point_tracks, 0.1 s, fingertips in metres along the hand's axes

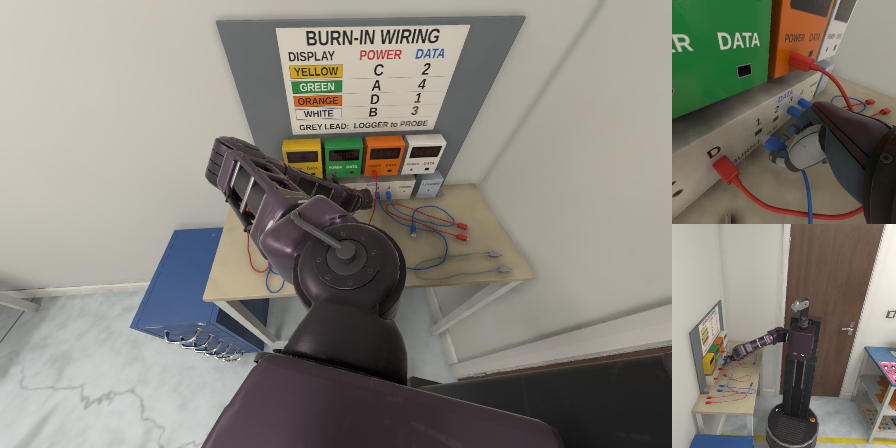R 69 -79 768, -19 15 97, 92 -32 22, 5, tips 14 26 105, 13 51 105, 6 38 52, -9 36 47, -18 35 43. Base. Head -78 52. Camera 608, 0 -61 -79
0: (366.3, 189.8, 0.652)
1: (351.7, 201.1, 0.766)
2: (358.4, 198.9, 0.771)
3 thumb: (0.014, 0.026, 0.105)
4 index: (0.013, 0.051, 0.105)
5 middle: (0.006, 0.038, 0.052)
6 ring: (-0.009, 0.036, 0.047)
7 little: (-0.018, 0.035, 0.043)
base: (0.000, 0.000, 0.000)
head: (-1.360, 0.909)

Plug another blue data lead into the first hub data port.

0: (365.8, 191.0, 0.654)
1: (352.7, 200.4, 0.770)
2: (358.0, 198.7, 0.774)
3 thumb: (0.014, 0.036, 0.102)
4 index: (0.014, 0.040, 0.102)
